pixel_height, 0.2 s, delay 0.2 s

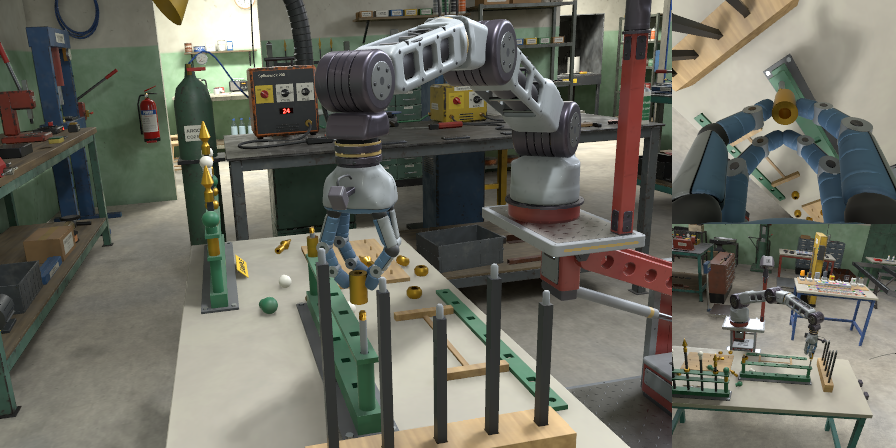R 22 279 764, 0 100 0, -94 0 33, 17, tips 18 -15 147, 18 18 146, -18 4 146, -18 -7 146. Base. Camera 505, -1 26 96, 100 5 0

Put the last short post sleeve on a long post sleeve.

R365277219499500499485t500516493i500477490m500477487r500521488 B500500500
